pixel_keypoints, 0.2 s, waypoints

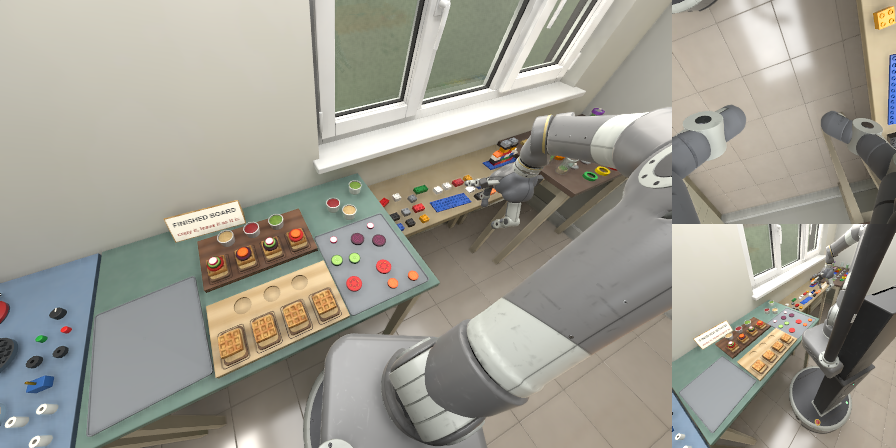R 483 -34 783, 0 59 81, -4 -81 59, 62, tips 0 -44 169, 30 123 159, 0 42 172, -30 122 159. Base. Camera 778, 0 -61 -79

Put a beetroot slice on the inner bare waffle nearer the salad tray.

R674441498658497501648469495t500501500i500502498m500500500r500503497 B484500508
